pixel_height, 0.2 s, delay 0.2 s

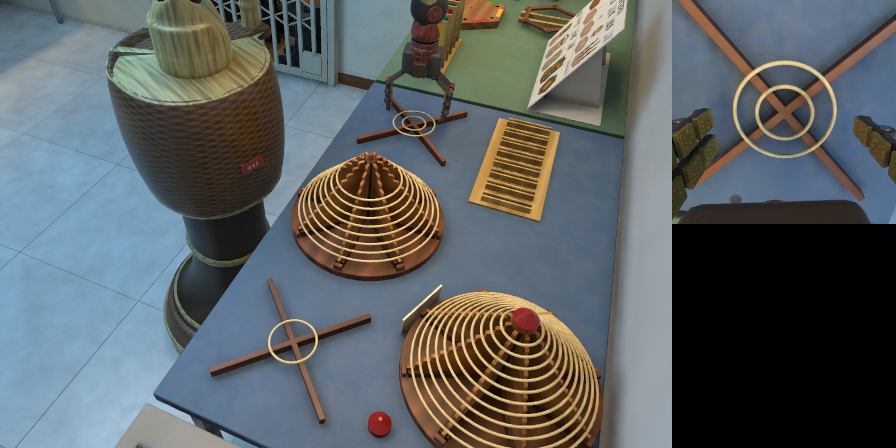R 206 773 1113, 1 100 0, -96 1 28, 129. Base. Camera 825, 0 73 68, 100 0 0

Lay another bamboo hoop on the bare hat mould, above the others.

R414119030500500500500
